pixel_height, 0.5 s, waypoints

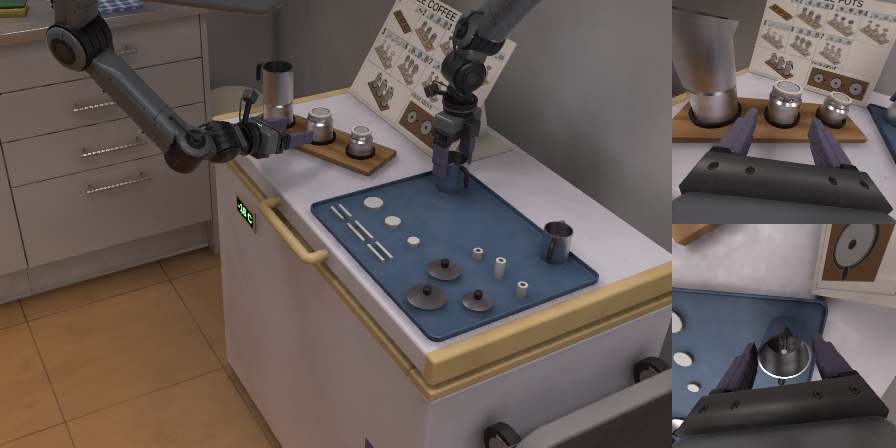R 267 892 1527, 0 100 0, 72 0 70, 74. L -66 888 1648, 69 22 69, 71 0 -70, 72. Base. Camera 951, 2 57 82, 100 -3 0

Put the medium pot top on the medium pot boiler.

R451163060500501500476 L293129063500502500500 B500500500
